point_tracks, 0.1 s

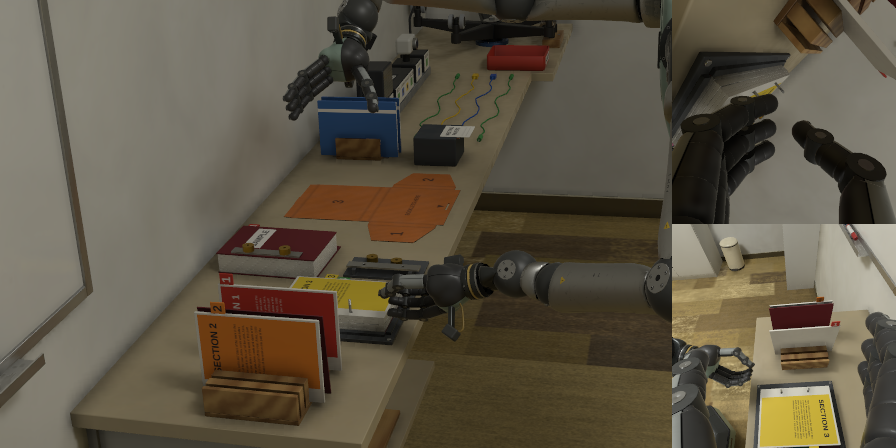R -7 -210 1965, -21 77 -60, -96 -4 27, 126, tips 0 -75 145, 23 74 147, 0 74 147, -23 74 147. L 99 125 1933, -83 19 53, -55 -44 -70, 13, tips 0 16 145, 23 -14 147, 0 -14 147, -23 -14 146. Base. Camera 956, -6 -92 -38
0: (344.6, 56.4, 2.037)
1: (371.3, 103.8, 1.945)
2: (291.4, 102.8, 1.985)
3: (0.000, -0.075, 0.145)
4: (0.023, 0.074, 0.147)
5: (0.000, 0.074, 0.147)
6: (-0.023, 0.074, 0.147)
10: (453.5, 284.3, 1.870)
11: (387.2, 291.6, 1.922)
12: (397.0, 299.1, 1.945)
13: (0.000, 0.016, 0.145)
14: (0.023, -0.014, 0.147)
15: (0.000, -0.014, 0.147)
16: (-0.023, -0.014, 0.146)
base: (0.000, 0.000, 0.000)

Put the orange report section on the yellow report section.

0: (344.5, 56.5, 2.037)
1: (371.2, 103.8, 1.945)
2: (291.3, 102.8, 1.985)
10: (445.3, 301.2, 1.821)
11: (376.7, 304.4, 1.872)
12: (386.0, 308.1, 1.897)
13: (0.000, 0.015, 0.144)
15: (0.000, -0.013, 0.146)
